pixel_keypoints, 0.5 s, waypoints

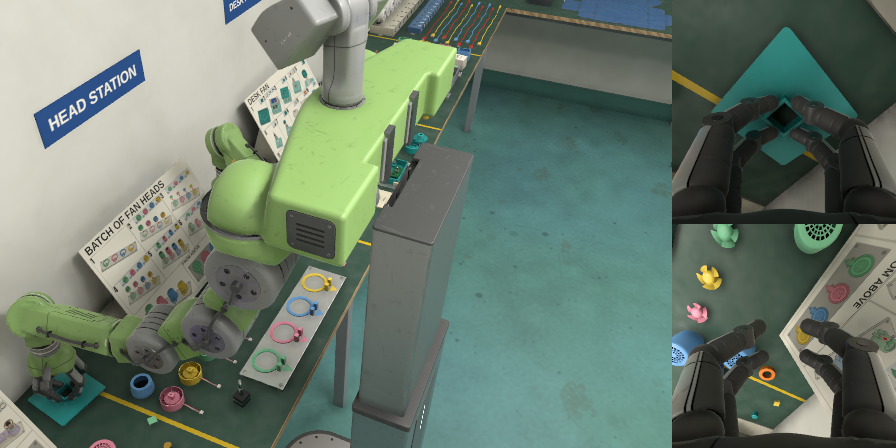R -281 -11 1653, -3 77 64, -98 12 -18, 33, tips 19 -25 147, 18 25 147, -18 25 146, -18 -25 146. L -607 372 1364, -2 77 64, -98 12 -18, 11, tips 19 14 146, 18 -13 146, -18 -13 146, -18 14 146. Base. Camera 1197, 3 -77 -64

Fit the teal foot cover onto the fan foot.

R393440500407491500385494499t500500500i500501500m500501500r500500500 L214678479224730482233729479t500489495i500517492m500517492r500482492 B500500500
